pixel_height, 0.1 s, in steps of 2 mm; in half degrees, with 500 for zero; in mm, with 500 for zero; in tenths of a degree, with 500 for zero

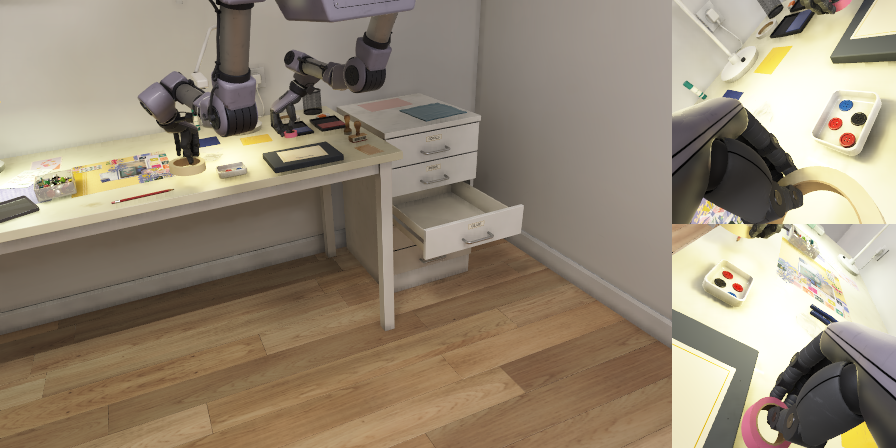R -205 481 1642, 0 100 1, -99 0 -15, 2, tips 15 38 123, 21 57 125, 5 53 125, -11 51 122, -29 52 110. L -461 473 1416, -1 100 0, -18 0 -98, 6, tips 15 -34 125, 21 -55 127, 5 -54 125, -11 -49 122, -29 -49 109. Base. Camera 1302, -3 46 89, 100 7 0

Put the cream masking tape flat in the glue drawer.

R293129416499505500498t501510497i500494498m500495498r500500500l500500500 L199158418500505499494t504467485i498522490m500508496r500503498l500500500 B500500500
